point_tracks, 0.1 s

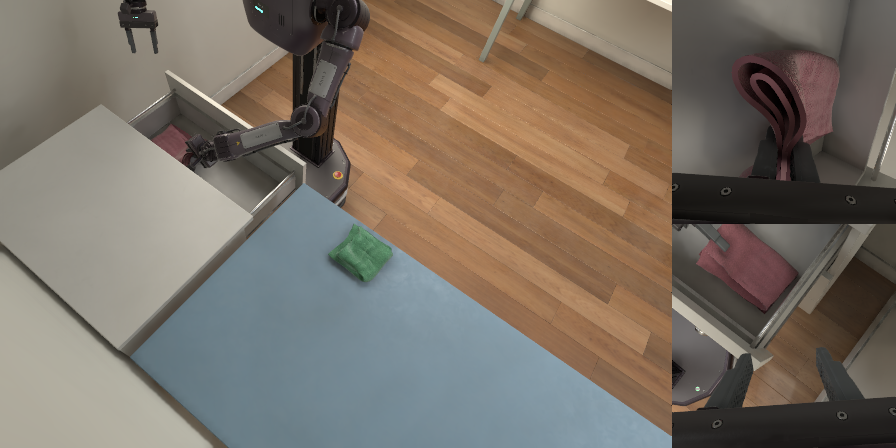R -659 -601 1489, -5 80 60, -99 3 -12, 62. L -524 -260 1565, -65 -10 75, -46 -74 -49, 10. Base. Camera 1940, 9 -48 -87
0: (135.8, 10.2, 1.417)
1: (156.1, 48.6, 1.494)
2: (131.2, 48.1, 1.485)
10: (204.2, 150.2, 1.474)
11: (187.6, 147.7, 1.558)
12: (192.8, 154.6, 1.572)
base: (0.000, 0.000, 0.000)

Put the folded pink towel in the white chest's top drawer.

10: (205.8, 152.8, 1.482)
11: (189.7, 150.8, 1.566)
12: (193.9, 156.5, 1.579)
base: (0.000, 0.000, -0.001)
